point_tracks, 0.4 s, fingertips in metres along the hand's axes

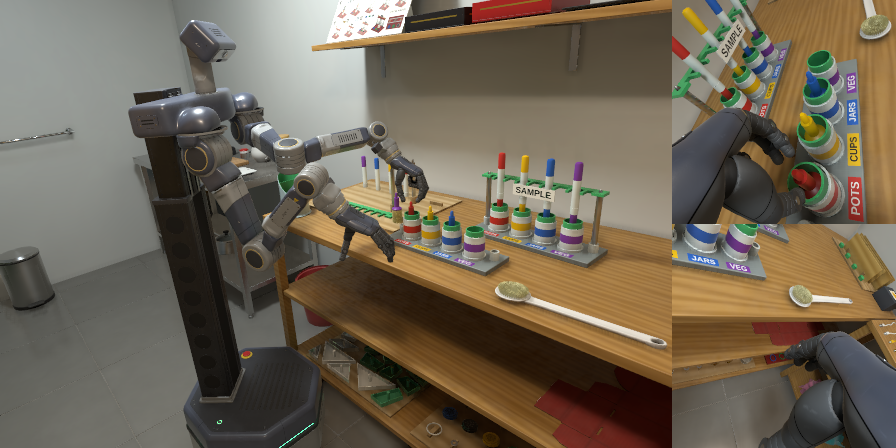R 75 79 1095, 9 93 36, 99 -6 -10, 96, tips 15 -12 123, 21 106 124, 4 106 125, -13 107 122, -28 104 102. L 242 -84 1414, 5 98 21, -94 -2 35, 33, tips 16 -23 124, 24 -71 125, 7 -71 125, -10 -40 61, -22 -40 55. Base. Camera 602, -9 -93 -36
0: (361.7, 209.3, 1.052)
1: (341.9, 255.5, 1.101)
2: (388.2, 253.1, 1.090)
3 thumb: (0.015, -0.012, 0.123)
4 index: (0.021, 0.106, 0.124)
5 middle: (0.004, 0.106, 0.125)
6 ring: (-0.013, 0.107, 0.122)
7 little: (-0.028, 0.104, 0.102)
10: (409.2, 159.9, 1.388)
11: (401.8, 197.1, 1.423)
12: (418.1, 197.2, 1.404)
13 thumb: (0.016, -0.023, 0.124)
14 index: (0.024, -0.071, 0.125)
15 middle: (0.007, -0.071, 0.125)
16 ring: (-0.010, -0.040, 0.061)
17 little: (-0.022, -0.040, 0.055)
base: (0.000, 0.000, 0.000)

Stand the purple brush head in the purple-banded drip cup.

0: (361.6, 209.2, 1.052)
1: (341.9, 255.4, 1.101)
2: (388.1, 253.0, 1.090)
10: (401.0, 144.4, 1.443)
11: (394.2, 180.1, 1.486)
12: (409.7, 180.1, 1.467)
13 thumb: (0.015, -0.023, 0.124)
15 middle: (0.007, -0.072, 0.125)
16 ring: (-0.010, -0.040, 0.064)
17 little: (-0.021, -0.038, 0.059)
